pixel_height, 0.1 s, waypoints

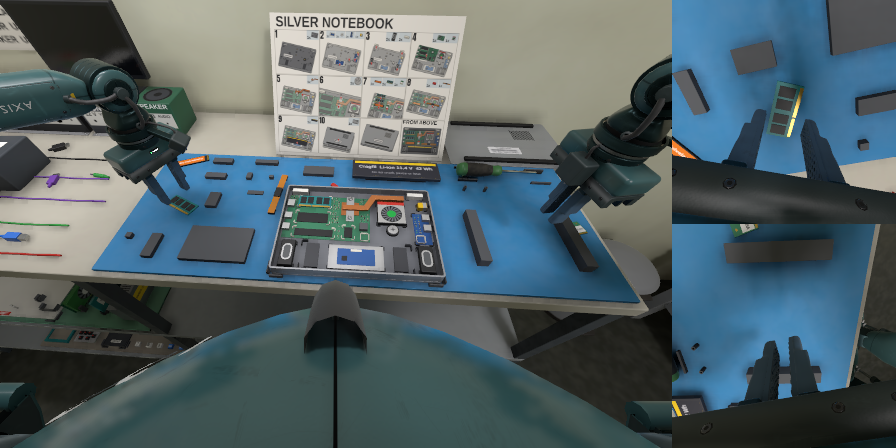R 362 340 297, -1 100 1, 13 1 -99, 12. L -329 390 396, 0 100 0, -49 0 -87, 37. Base. Head 0 52. Camera 441, 0 78 62, 100 0 0

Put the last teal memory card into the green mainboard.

R553211101500501499500 L177197029 E497498
